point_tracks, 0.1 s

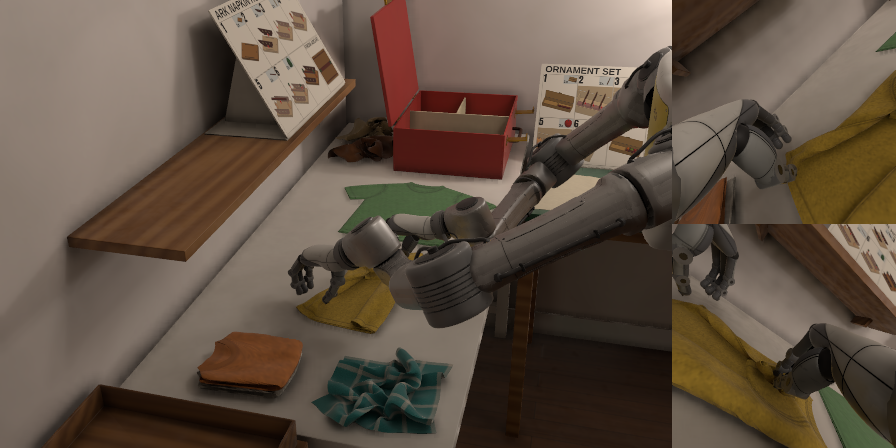R 110 78 1741, -42 71 56, -82 -56 9, 0, tips 17 42 134, 25 53 136, 6 51 134, -11 51 131. L -39 139 1592, -16 80 57, 78 46 -43, 35, tips 14 -25 134, 26 -76 136, 6 -75 136, -11 -76 132. Base. Camera 888, -4 -89 -45
0: (408.4, 219.7, 1.673)
1: (386.9, 259.8, 1.740)
2: (379.6, 254.8, 1.741)
3: (0.017, 0.042, 0.134)
4: (0.025, 0.053, 0.136)
5: (0.006, 0.051, 0.134)
6: (-0.011, 0.051, 0.131)
10: (325.3, 244.3, 1.523)
11: (326.4, 296.4, 1.580)
12: (306.3, 283.3, 1.603)
13: (0.014, -0.025, 0.134)
14: (0.026, -0.076, 0.136)
15: (0.006, -0.075, 0.136)
16: (-0.011, -0.076, 0.132)
base: (0.000, 0.000, 0.000)

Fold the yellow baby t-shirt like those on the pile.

0: (408.5, 219.7, 1.673)
1: (386.9, 259.8, 1.740)
2: (379.6, 254.8, 1.742)
3: (0.022, 0.082, 0.112)
4: (0.018, 0.029, 0.122)
5: (0.005, 0.042, 0.129)
6: (-0.011, 0.052, 0.131)
10: (314.3, 239.6, 1.535)
11: (319.9, 293.2, 1.585)
12: (301.7, 281.1, 1.614)
13: (0.014, -0.026, 0.135)
14: (0.025, -0.075, 0.136)
15: (0.007, -0.076, 0.136)
16: (-0.011, -0.075, 0.131)
